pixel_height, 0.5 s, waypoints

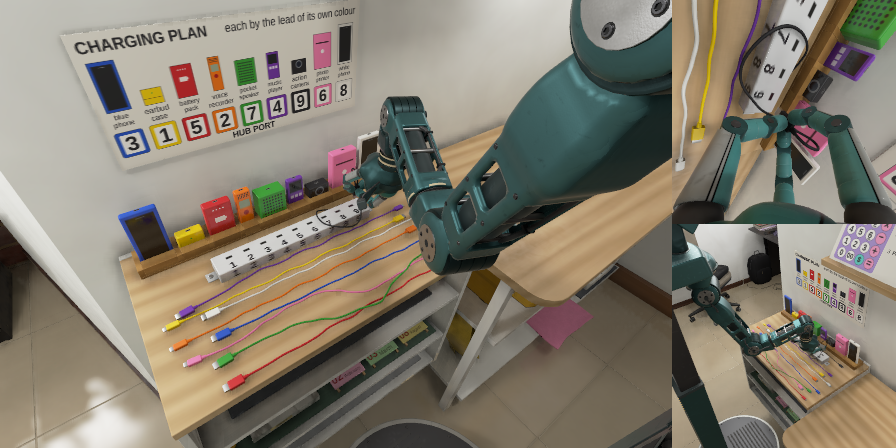R 58 501 677, -39 76 53, -37 -65 66, 5, tips 0 -4 146, 13 7 150, -12 7 150. Base. Camera 592, 1 67 74, 100 -1 0

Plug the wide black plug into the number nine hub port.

R352193070492494488512t500500500i463488471m536488471
